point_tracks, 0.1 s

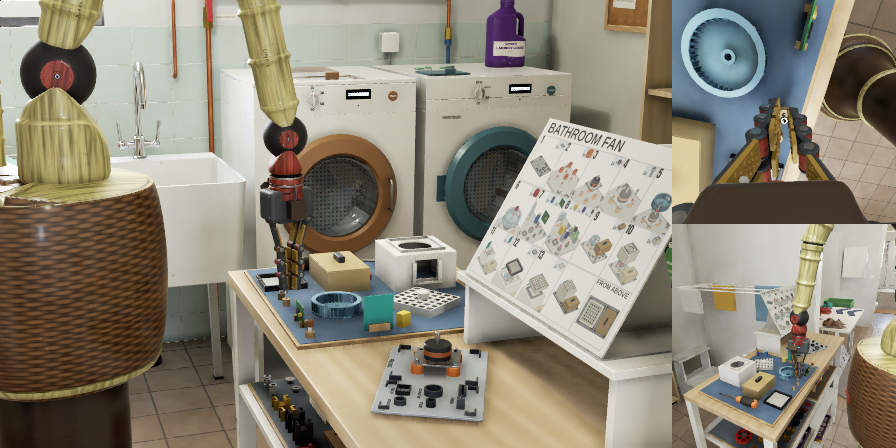R -92 106 1869, 1 97 24, -85 13 -51, 8. Base. Camera 616, 0 -97 -24
0: (286.0, 217.5, 1.840)
1: (293.5, 277.0, 1.876)
2: (280.9, 279.3, 1.862)
base: (0.000, 0.000, 0.000)

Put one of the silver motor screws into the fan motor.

0: (294.9, 205.9, 1.813)
1: (302.0, 266.5, 1.849)
2: (289.8, 268.7, 1.835)
